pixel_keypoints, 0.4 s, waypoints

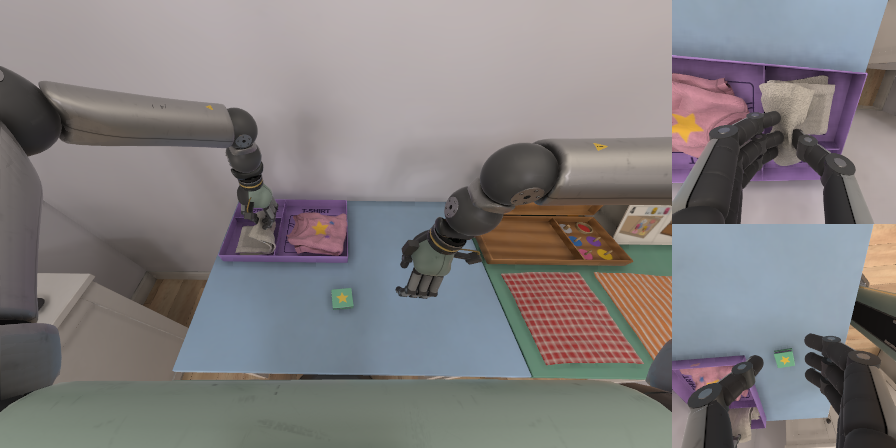R 168 121 523, -18 61 77, -2 78 -62, 47, tips 0 -33 145, 23 32 147, 0 32 146, -23 32 147. L -232 -14 700, -8 62 78, -100 -6 -6, 5, tips 0 15 148, 23 -13 146, 0 -8 144, -23 -13 146. Base. Head 0 52. Camera 1450, 0 -62 -79

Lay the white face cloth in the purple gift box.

R597536500568555504573599495t500500500i500500500m500500500r500500500 L398463549412501544417501540t500493498i500500500m500508497r500500500 B500500500
